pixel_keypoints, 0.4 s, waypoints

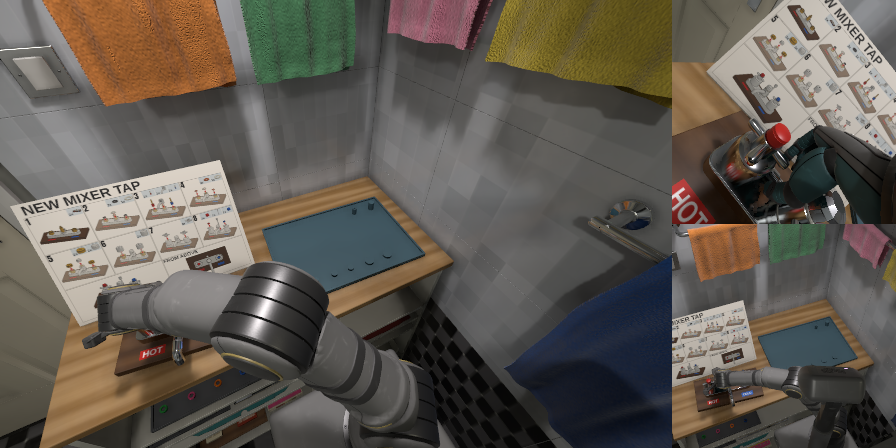R -384 196 608, -2 70 71, -43 -65 63, 14, tips 13 21 104, 13 58 105, 5 37 63. Base. Camera 623, 0 -72 -69

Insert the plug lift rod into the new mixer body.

R307587509333637512332622505t500503500i500498500 B500500500
